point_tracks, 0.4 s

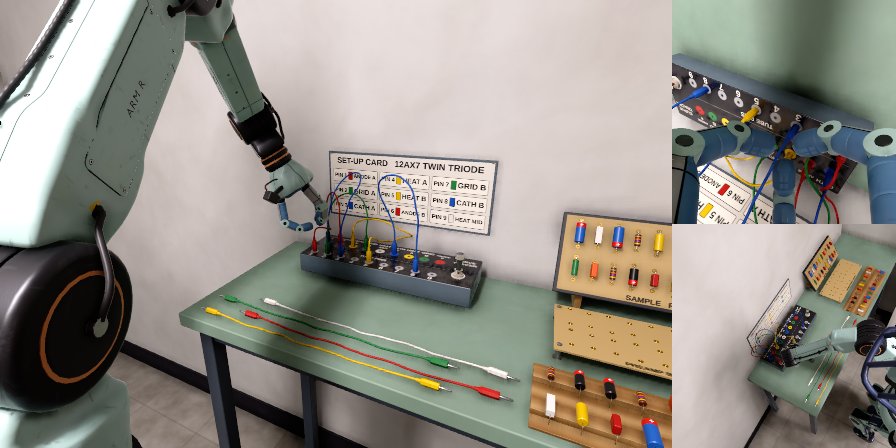R -39 2 823, 50 82 29, -57 5 82, 16, tips 0 -16 132, 14 8 133, -14 8 133. Base. Camera 428, -3 -94 -34
0: (287.1, 176.5, 0.788)
1: (321.3, 223.6, 0.808)
2: (312.4, 224.4, 0.838)
3: (0.000, -0.016, 0.132)
4: (0.014, 0.008, 0.133)
5: (-0.014, 0.008, 0.133)
base: (0.000, 0.000, 0.000)

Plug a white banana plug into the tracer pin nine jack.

0: (318.1, 187.6, 0.725)
1: (353.1, 240.4, 0.736)
2: (341.1, 242.6, 0.764)
4: (0.014, 0.009, 0.132)
5: (-0.013, 0.008, 0.133)
